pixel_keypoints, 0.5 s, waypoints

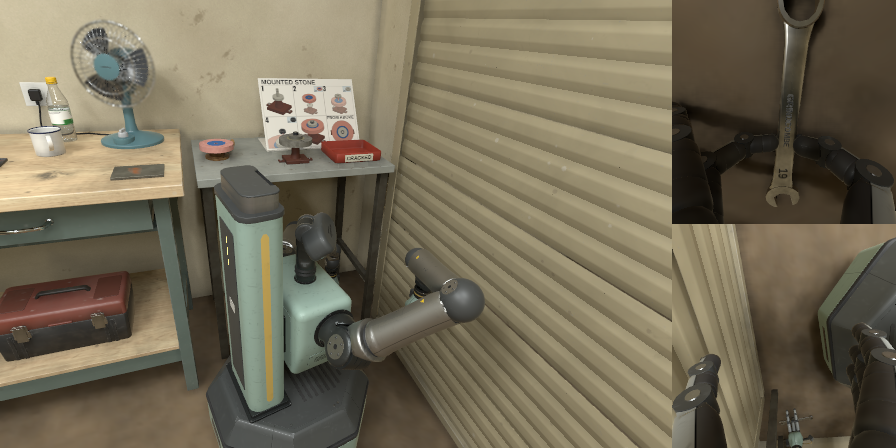R 268 359 1287, -7 89 46, -93 11 -35, 126, tips 0 -75 145, 23 74 147, 0 74 147, -23 74 147. L -35 404 2077, -6 89 46, -53 -42 74, 12, tips 0 18 129, 23 -96 135, 0 -12 130, -23 -96 134. Base. Camera 1326, 6 -88 -46

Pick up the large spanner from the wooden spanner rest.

R583614500r500500500 L494580499492607497493608502t500494497i500501499m500508496r500506504 B500500500
